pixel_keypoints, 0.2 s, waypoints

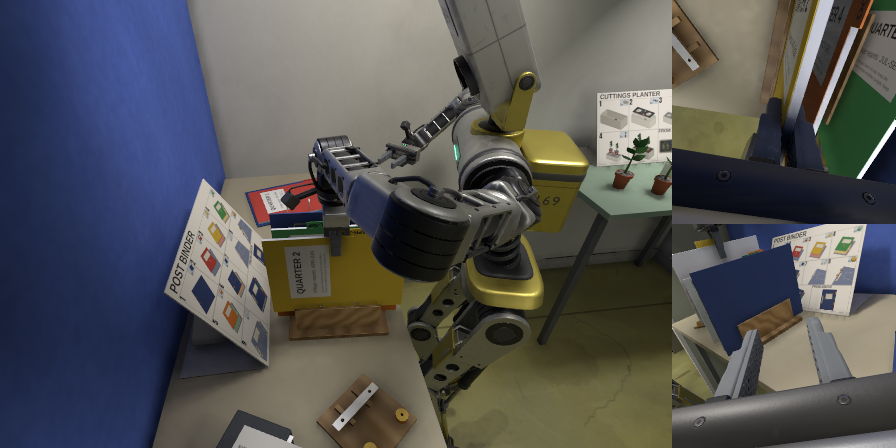R 168 -202 1202, -63 46 -62, -78 -36 52, 40. L 0 49 753, 2 81 59, -6 -59 81, 7. Base. Camera 1540, -2 -81 -59

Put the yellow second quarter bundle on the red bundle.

R569389500 L498419449499496451498505457
